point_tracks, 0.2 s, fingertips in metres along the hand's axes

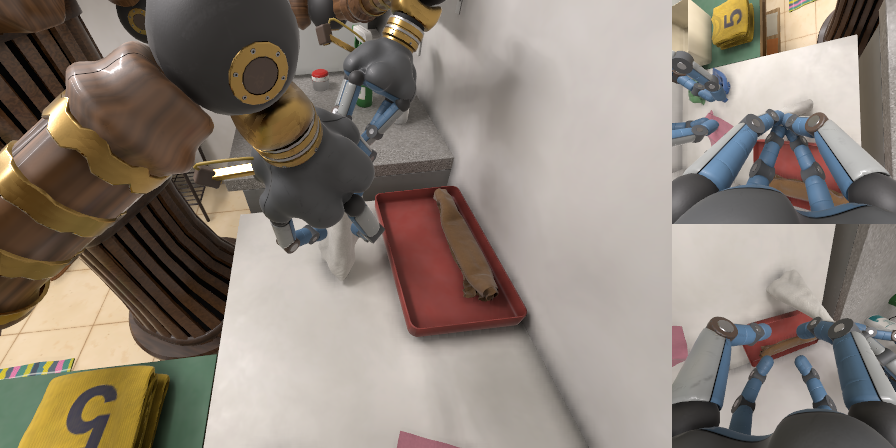R 1 -19 440, 23 31 92, 65 -75 9, 56, tips 0 -38 179, 38 0 179, 0 38 179, -38 0 179. L 17 -130 548, -43 82 38, -67 -57 47, 0, tips 0 7 178, 11 0 182, -2 -9 183, -13 0 180. Base. Camera 1419, -5 -68 -74
0: (310.7, 170.1, 0.329)
1: (318.2, 229.9, 0.436)
2: (353.5, 189.7, 0.443)
3 thumb: (0.000, -0.038, 0.179)
4 index: (0.038, 0.000, 0.179)
5 middle: (0.000, 0.038, 0.179)
6 ring: (-0.038, 0.000, 0.179)
10: (377.8, 82.5, 0.503)
11: (341.0, 147.1, 0.553)
12: (348.8, 152.3, 0.544)
13 thumb: (0.000, 0.007, 0.178)
14 index: (0.011, 0.000, 0.182)
15 middle: (-0.002, -0.009, 0.183)
16 ring: (-0.013, 0.000, 0.180)
base: (0.000, 0.000, 0.000)

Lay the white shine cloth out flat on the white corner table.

0: (310.7, 169.3, 0.328)
1: (318.1, 229.5, 0.435)
2: (353.5, 189.1, 0.442)
4 index: (0.039, 0.000, 0.179)
6 ring: (-0.037, 0.000, 0.179)
10: (377.9, 82.5, 0.503)
11: (341.1, 147.1, 0.553)
12: (348.9, 152.3, 0.544)
13 thumb: (0.000, -0.013, 0.165)
14 index: (-0.024, 0.000, 0.155)
15 middle: (0.000, 0.029, 0.158)
16 ring: (0.021, 0.000, 0.157)
base: (0.000, 0.000, -0.001)
